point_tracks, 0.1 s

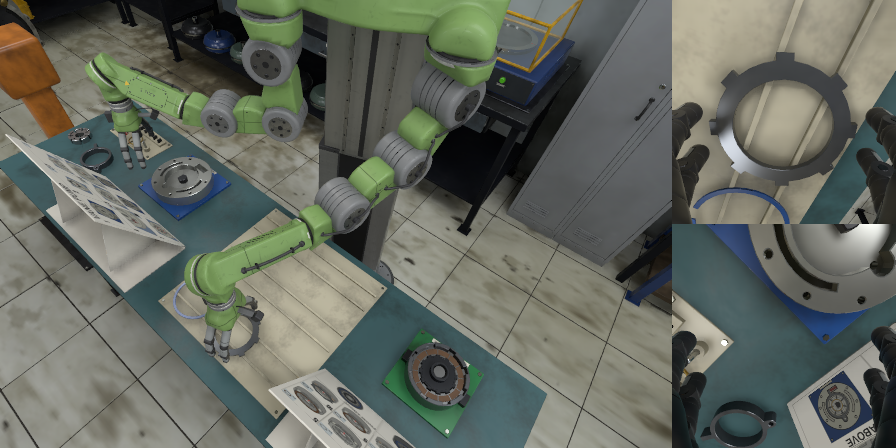R -603 -234 1173, -5 62 78, 13 78 -61, 126, tips 18 -74 147, 18 74 147, -18 74 147, -18 -74 147. L -245 250 910, -4 62 78, -34 73 -60, 123, tips 18 70 147, 18 -70 147, -18 -69 146, -18 69 147. Base. Camera 917, 5 -62 -78
0: (125.3, 114.7, 1.079)
1: (144.2, 132.4, 1.218)
2: (135.5, 163.7, 1.129)
3: (0.018, -0.074, 0.147)
4: (0.018, 0.074, 0.147)
5: (-0.018, 0.074, 0.147)
6: (-0.018, -0.074, 0.147)
10: (223.5, 304.5, 0.816)
11: (217.3, 355.0, 0.868)
12: (247.0, 301.6, 0.953)
13: (0.018, 0.070, 0.147)
14: (0.018, -0.070, 0.147)
15: (-0.018, -0.069, 0.146)
16: (-0.018, 0.069, 0.147)
base: (0.000, 0.000, 0.000)

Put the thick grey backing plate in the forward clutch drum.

10: (223.4, 307.2, 0.830)
11: (217.0, 356.8, 0.882)
12: (246.2, 304.1, 0.967)
14: (0.018, -0.069, 0.147)
